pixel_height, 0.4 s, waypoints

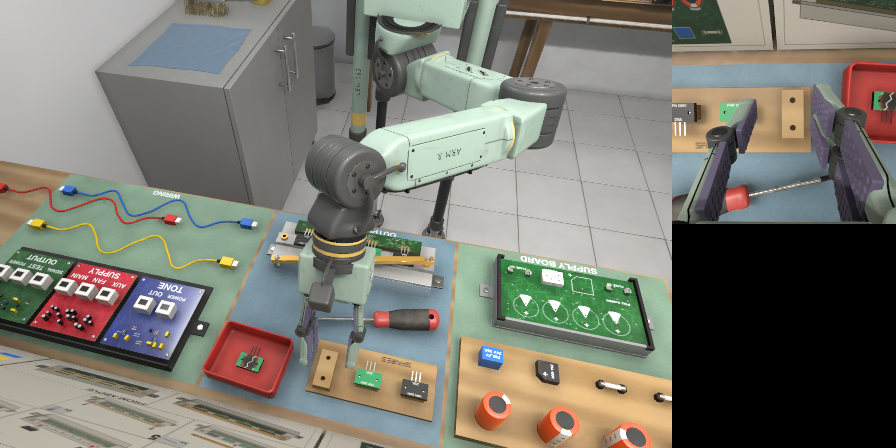R -12 539 251, -8 90 -42, -97 3 25, 45. Camera 622, -1 75 66, 100 1 0

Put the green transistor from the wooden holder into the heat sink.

R368355078495498501500
